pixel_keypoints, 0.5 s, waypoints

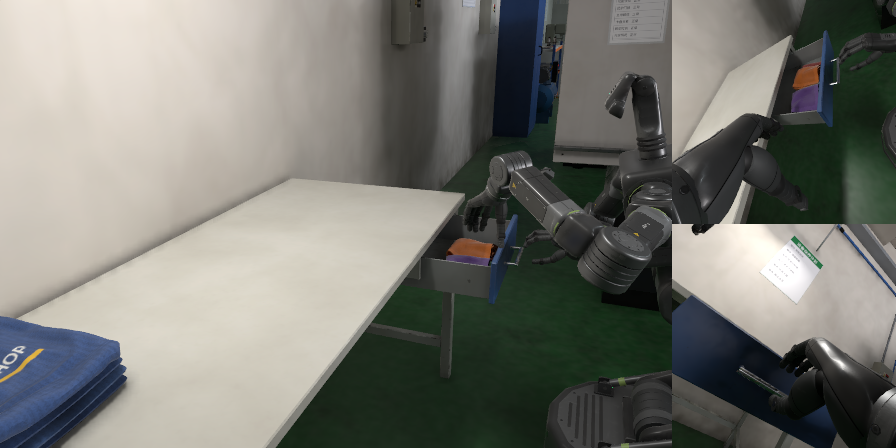R 613 90 1739, -79 34 50, -46 -88 -11, 44, tips 15 18 124, 21 76 126, 4 77 126, -12 77 122, -27 79 109. L 383 27 1383, 2 94 33, 19 32 -93, 96, tips 15 12 123, 21 -106 124, 4 -106 126, -12 -107 122, -27 -103 103. Base. Camera 1405, -3 -94 -33

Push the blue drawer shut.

R726525506691554505684534506t500507500i500493500m500495500r500494500l500494500 L655445500t500500500i500499500m500500500r500501500l500500500 B500500500
